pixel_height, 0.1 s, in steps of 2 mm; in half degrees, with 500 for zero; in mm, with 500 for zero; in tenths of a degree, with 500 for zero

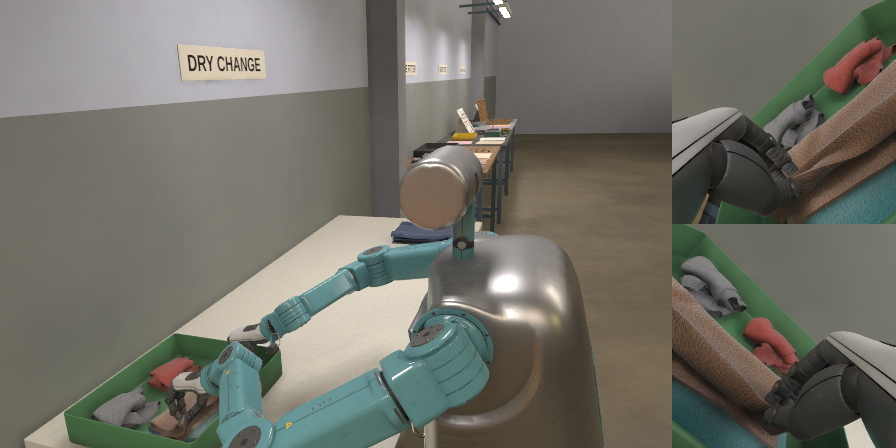R -278 678 1169, -27 96 10, -89 -29 34, 0, tips 15 37 125, 22 52 126, 6 51 126. L -355 679 981, -27 96 11, 89 29 -34, 1, tips 15 -41 123, 20 -58 125, 4 -57 125. Base. Camera 1539, -1 26 96, 100 5 0

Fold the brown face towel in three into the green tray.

R237366430500500499500t503525489i498484492m499493495 L186414430499500499499t503481491i500516493m500507497 B500500500
